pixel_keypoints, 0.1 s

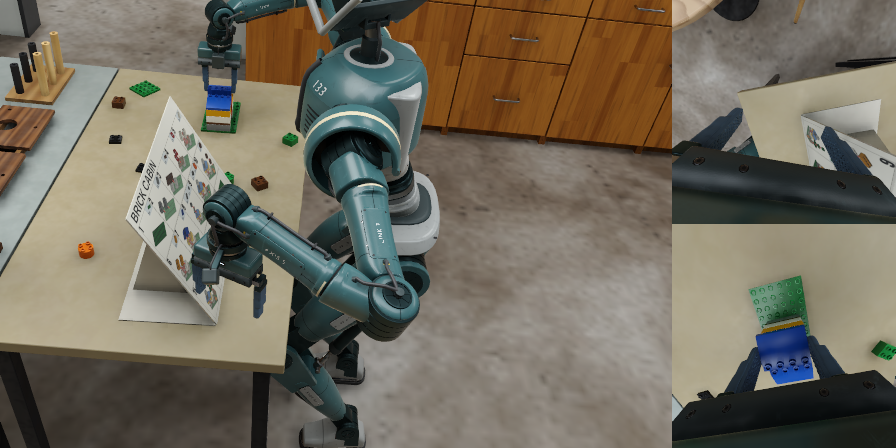R -318 -377 1858, -10 76 64, 99 7 8, 63. L -193 133 1218, -9 76 64, -90 -34 27, 110. Base. Camera 1802, 10 -76 -64

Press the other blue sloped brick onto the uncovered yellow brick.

R384237499371297500398299499 L392535500 B500500500
